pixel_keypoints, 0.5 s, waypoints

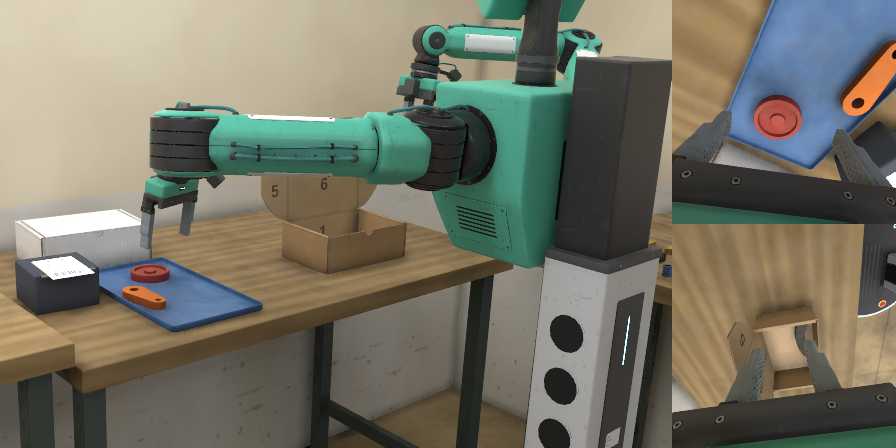R 182 -223 2010, -18 97 14, 66 23 -72, 44. L -338 23 1700, -18 93 32, -48 20 -86, 109. Base. Camera 571, 5 -97 -25

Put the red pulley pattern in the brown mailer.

R586282500 L322473522294568522336545521 B500500500
